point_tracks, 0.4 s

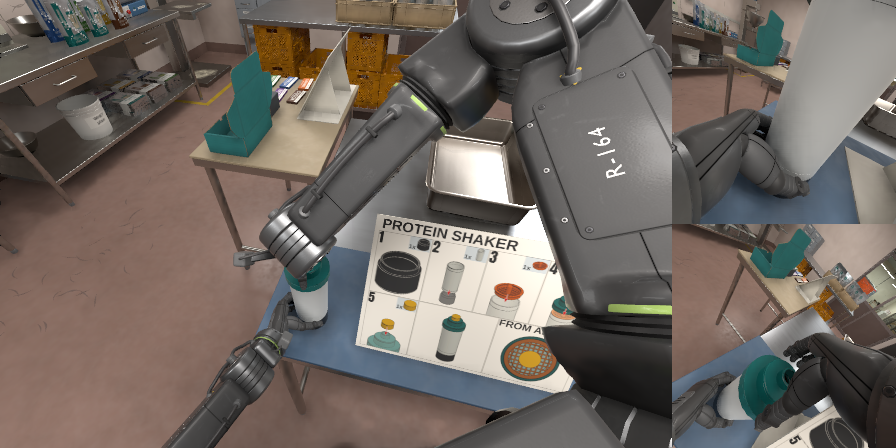R -57 68 544, 1 68 73, -1 -73 68, 81, tips 13 -8 104, 18 87 105, 3 87 105, -11 85 103, -23 80 90. L -58 194 676, 76 4 64, 47 64 -60, 65, tips 13 -1 104, 18 -78 106, 4 -79 105, -10 -77 102, -23 -76 91. Base. Camera 662, 0 -68 -73
0: (297.5, 213.9, 0.456)
1: (302.3, 284.1, 0.509)
2: (305.5, 239.1, 0.578)
3: (0.013, -0.008, 0.104)
4: (0.018, 0.087, 0.105)
5: (0.003, 0.087, 0.105)
6: (-0.011, 0.085, 0.103)
7: (-0.023, 0.080, 0.090)
10: (260.8, 317.1, 0.598)
11: (317.9, 324.2, 0.650)
12: (302.0, 293.5, 0.701)
13: (0.013, -0.001, 0.104)
14: (0.018, -0.078, 0.106)
15: (0.004, -0.079, 0.105)
16: (-0.010, -0.077, 0.102)
17: (-0.023, -0.076, 0.091)
base: (0.000, 0.000, 0.000)

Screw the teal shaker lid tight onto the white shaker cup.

0: (298.1, 215.1, 0.455)
1: (326.7, 274.7, 0.523)
2: (284.0, 248.9, 0.563)
3: (0.013, -0.016, 0.100)
4: (0.017, 0.095, 0.101)
5: (0.003, 0.096, 0.102)
6: (-0.011, 0.096, 0.099)
7: (-0.023, 0.091, 0.083)
10: (261.3, 317.5, 0.601)
11: (316.6, 321.7, 0.657)
12: (303.5, 296.5, 0.699)
13: (0.011, -0.037, 0.099)
14: (0.016, -0.059, 0.105)
15: (0.004, -0.068, 0.105)
16: (-0.010, -0.071, 0.102)
